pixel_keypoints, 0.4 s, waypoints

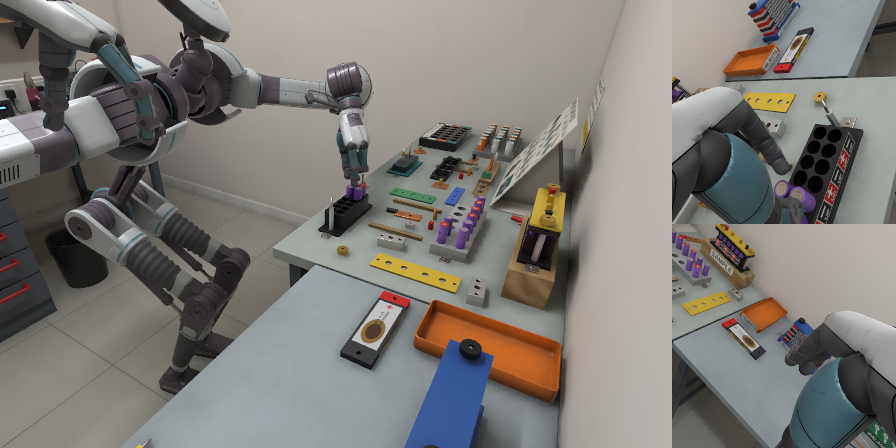R -303 -131 498, -2 87 49, 98 11 -16, 119, tips 21 -14 152, 30 130 154, 6 130 155. L 41 -126 1022, 0 88 48, -33 -46 83, 15, tips 22 -33 153, 23 -83 155, 9 -54 89. Base. Camera 1296, 2 -87 -49

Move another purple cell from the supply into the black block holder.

R237190500t500500500i500500500 L540358442534425451541434442t500502500i500499500m500500503 B500500500
